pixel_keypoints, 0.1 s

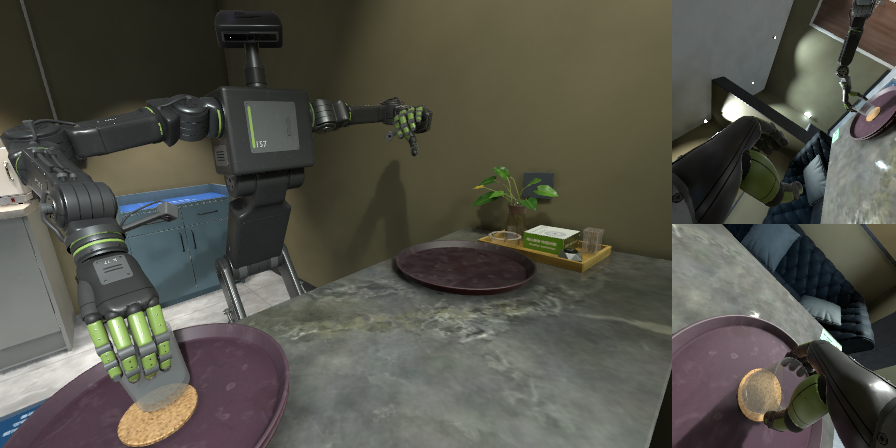R -258 173 422, 6 97 25, 72 13 -68, 70, tips 15 6 124, 21 90 126, 4 91 126, -12 87 122, -28 88 109. L 185 -207 782, -3 82 -57, 57 48 67, 55, tips 15 -12 125, 21 -81 126, 4 -82 125, -13 -82 122, -28 -85 109. Camera 363, -8 -97 -25

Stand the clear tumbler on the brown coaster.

R290577485302682475319717497t500516499i500490500m500495500r500499500l500501500 L567334500576390497566364504t500501500i500500500m500500500r500501500l500500500
